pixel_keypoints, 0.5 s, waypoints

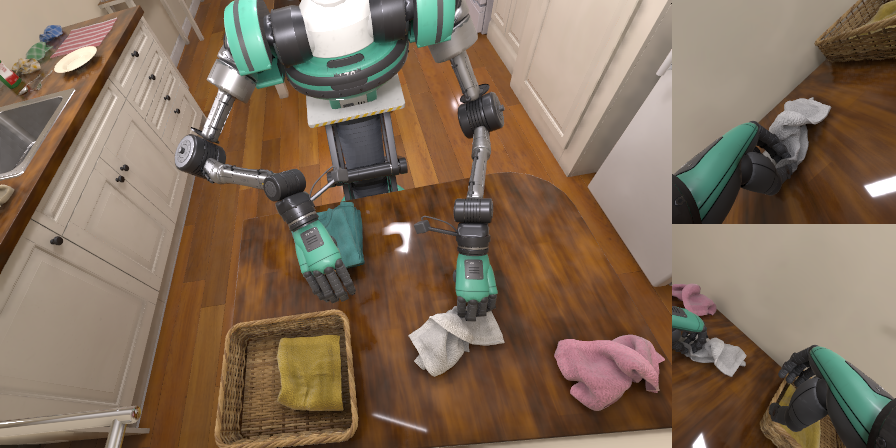R 16 114 653, 38 71 60, 25 54 -80, 39, tips 15 20 124, 21 74 126, 4 74 126, -13 74 122, -27 77 110. L 281 184 730, 17 71 69, 15 -71 69, 3, tips 14 -42 122, 19 -60 125, 5 -60 125, -13 -53 122, -28 -55 109. Base. Camera 1556, -20 -54 -82

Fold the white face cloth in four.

R483523499503568503512601496t500501500i500500500m500500500r500500500l500500500 L638543543632588534634597540t506470484i500521491m500511495r500499500l500500500 B500500500
